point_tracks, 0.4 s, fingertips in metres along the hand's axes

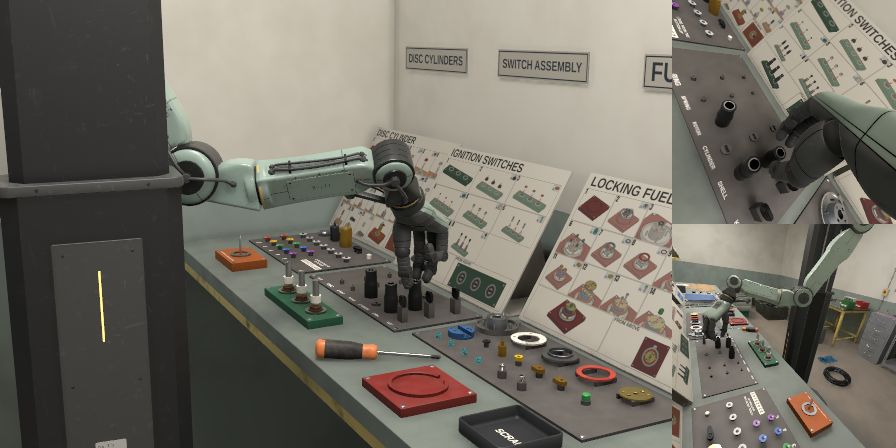R 149 98 1646, 0 97 22, 56 -19 81, 34, tips 19 30 148, 31 83 149, 8 82 150, -13 48 80. Base. Camera 1347, -1 -98 -22
0: (415.1, 212.8, 1.619)
1: (407.0, 278.3, 1.624)
2: (420.9, 271.6, 1.667)
3 thumb: (0.019, 0.030, 0.148)
4 index: (0.031, 0.083, 0.149)
5 middle: (0.008, 0.082, 0.150)
6 ring: (-0.013, 0.048, 0.080)
base: (0.000, 0.000, 0.000)

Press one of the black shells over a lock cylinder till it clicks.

0: (414.5, 219.6, 1.623)
1: (406.5, 285.1, 1.627)
2: (420.5, 278.3, 1.671)
3 thumb: (0.019, 0.029, 0.148)
5 middle: (0.008, 0.082, 0.149)
base: (0.000, 0.000, -0.001)
